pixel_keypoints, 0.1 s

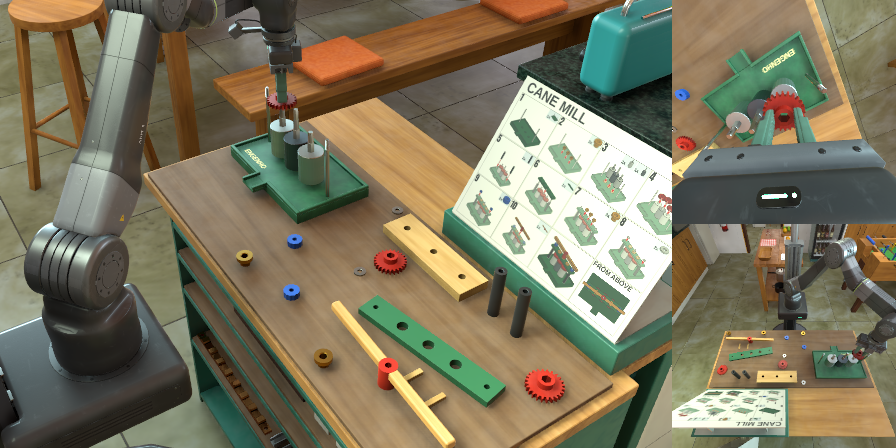R -117 -282 1657, 0 78 63, -13 -62 77, 27. Base. Camera 1019, 1 -78 -63

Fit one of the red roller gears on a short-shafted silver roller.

R441225499445306505444299493 B500500500
